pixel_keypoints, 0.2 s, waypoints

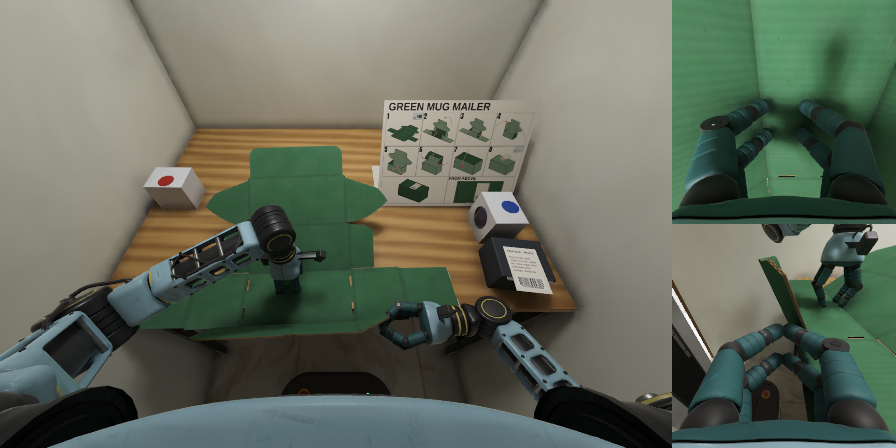R 107 224 539, -99 12 9, -4 -81 58, 0, tips 19 -7 130, 19 6 130, -19 5 129, -19 -9 130. L -112 139 624, 1 59 81, 4 81 -59, 29, tips 18 23 132, 19 -22 132, -19 -20 131, -19 21 132. Base. Head 0 54. Camera 1385, 0 -59 -81

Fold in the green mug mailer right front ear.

R596621525542634526541620525t500502499i500498499m500497499r500503499 L448551519455595521456572513t500499500i500501499m500498500r500503501 B500500500 E501500
